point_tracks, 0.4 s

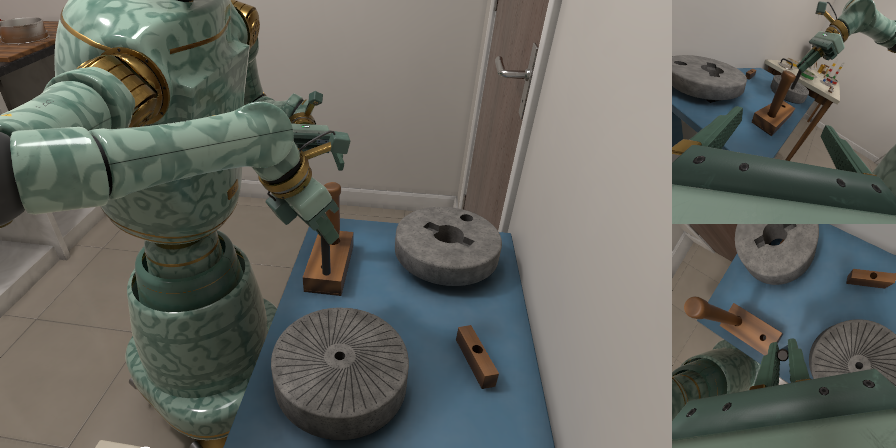R -15 11 740, 38 58 72, 56 47 -68, 13. L -49 -128 1004, 22 67 -71, -96 1 -28, 110. Camera 599, -2 -82 -57
0: (290.6, 180.3, 0.654)
1: (319.6, 225.3, 0.751)
2: (331.2, 235.6, 0.729)
10: (302.2, 131.6, 1.089)
11: (281.4, 161.5, 0.986)
12: (341.4, 162.9, 1.023)

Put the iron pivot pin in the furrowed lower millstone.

0: (285.5, 195.4, 0.610)
1: (325.5, 249.4, 0.691)
2: (329.4, 257.6, 0.675)
10: (302.1, 131.6, 1.089)
11: (281.3, 161.5, 0.986)
12: (341.3, 162.9, 1.023)
